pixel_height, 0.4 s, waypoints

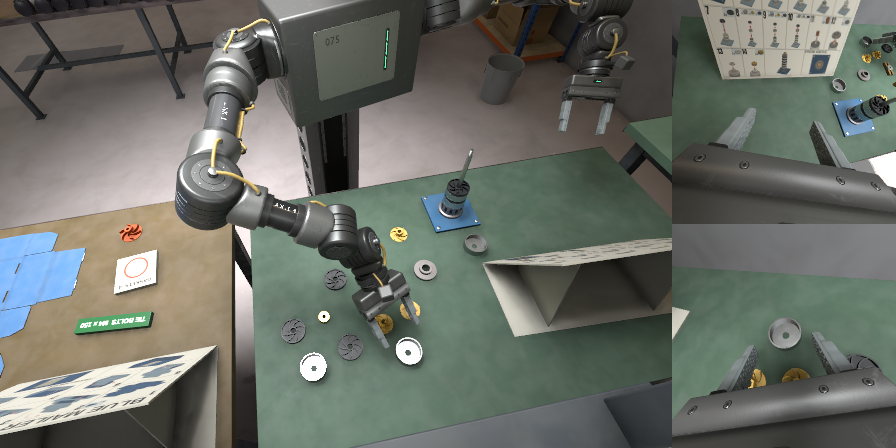R 100 730 237, 41 71 -58, -82 0 -57, 76. L 587 575 685, -13 71 -69, -98 0 19, 76. Base. Camera 790, -4 81 58, 100 5 0

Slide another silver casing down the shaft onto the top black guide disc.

R408349020500501500500 L581127215 B500500500
